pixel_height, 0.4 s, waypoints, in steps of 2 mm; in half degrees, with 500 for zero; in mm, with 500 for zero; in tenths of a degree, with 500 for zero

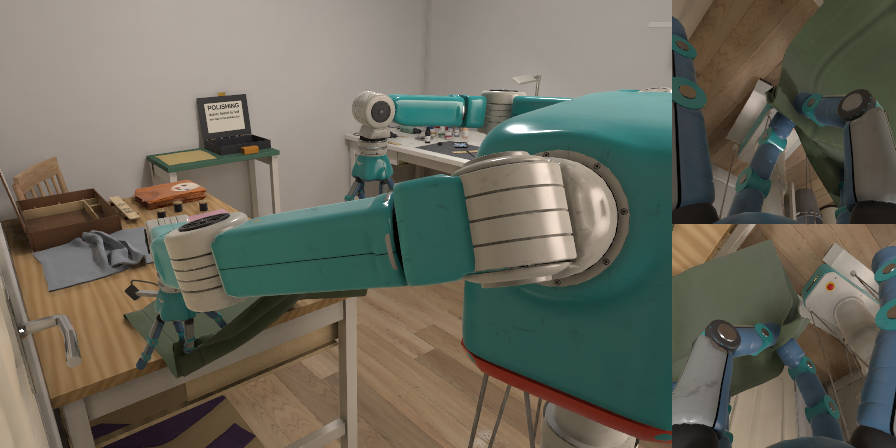R 69 352 1004, -1 100 0, 58 0 -81, 0, tips 0 -11 122, 75 0 122, 0 2 121, -75 0 122. L -275 516 759, 1 100 1, -57 0 82, 2, tips 0 18 122, 81 0 120, 0 3 122, -79 0 121. Base. Camera 1383, -1 35 94, 100 2 0

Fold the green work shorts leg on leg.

R370207518501500500499t500522484i501500500m500471473r500500500 L185347433499500501498t500477486i503500497m500530470r502500501 B500500500
